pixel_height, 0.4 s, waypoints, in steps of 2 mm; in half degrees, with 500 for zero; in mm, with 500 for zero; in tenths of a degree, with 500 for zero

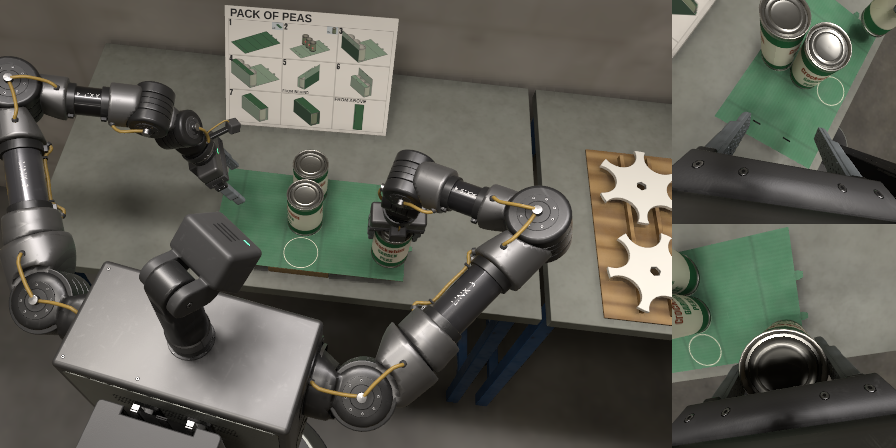R 173 1220 707, 2 99 17, 100 -1 -5, 83. L -171 1205 824, 45 89 4, 22 -7 -97, 89. Base. Camera 2227, 4 86 51, 100 -4 0

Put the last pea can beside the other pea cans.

R339231505500495501478 L205190488509535467487 B500500500
